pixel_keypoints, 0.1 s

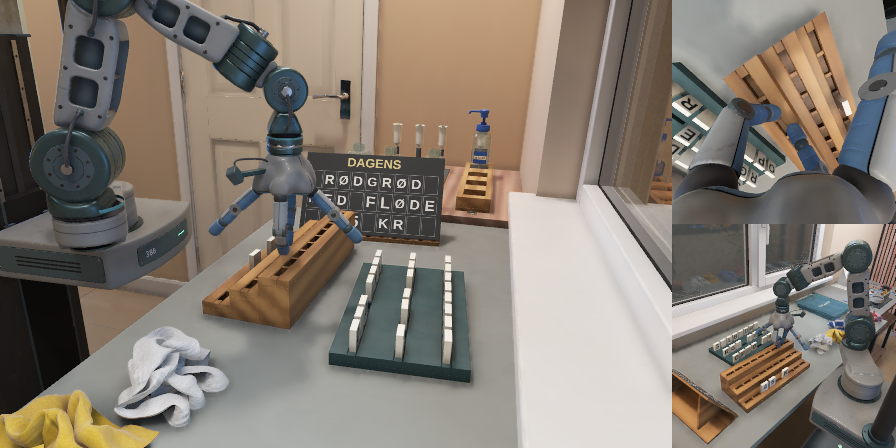R -89 31 894, -3 94 34, 7 -34 94, 18, tips 0 -18 157, 124 0 138, 0 18 157, -125 0 138. Base. Camera 449, 1 -94 -33

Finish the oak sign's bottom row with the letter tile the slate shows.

R464435467458543466469530469t500500500i500500500m500500500r500500500 B500500500
